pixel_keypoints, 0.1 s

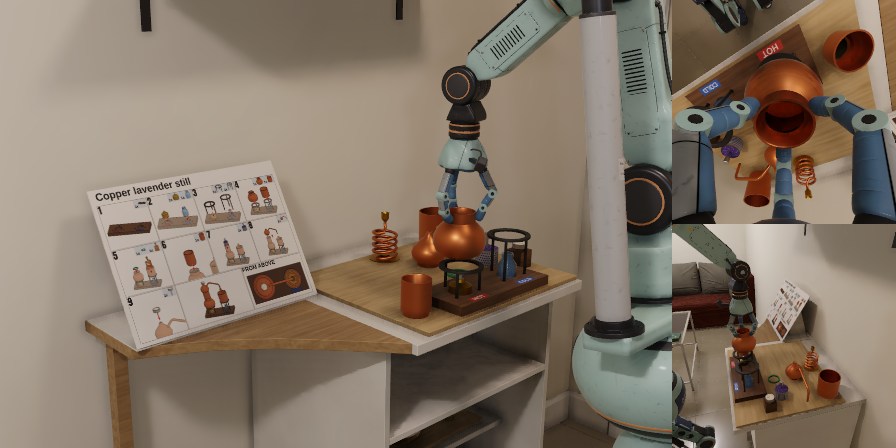R 245 -22 1719, 0 96 27, -96 -8 28, 54, tips 0 -35 146, 31 18 146, -30 17 147. Base. Camera 640, 0 -96 -27

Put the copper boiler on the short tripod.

R627397498641489499610486496t500508498i489494496m511495497 B500500500
